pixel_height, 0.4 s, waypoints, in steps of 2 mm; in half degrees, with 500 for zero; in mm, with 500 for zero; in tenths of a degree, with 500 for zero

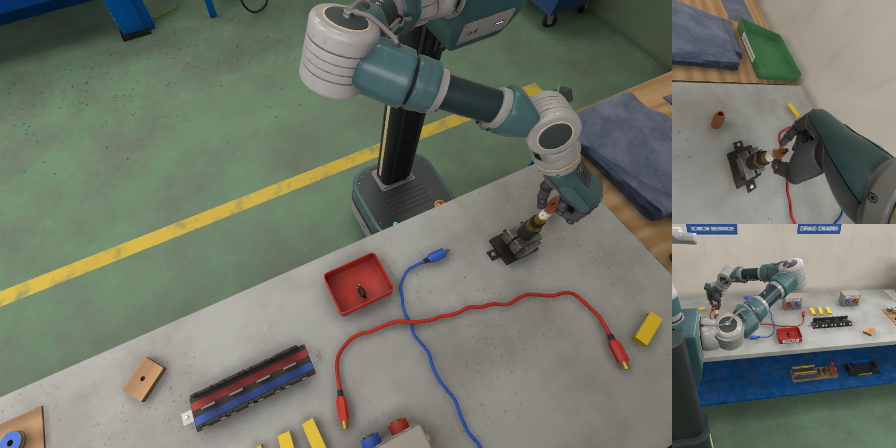R 396 601 336, -1 100 -1, 91 0 -42, 12, tips 15 28 124, 15 66 125, 6 44 74, -10 40 66, -22 40 59. Base. Camera 1608, -3 89 46, 100 3 0

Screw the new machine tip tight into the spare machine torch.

R552208502500501500494t500505500i500497500m500500500r500500500l501500500 B500500500
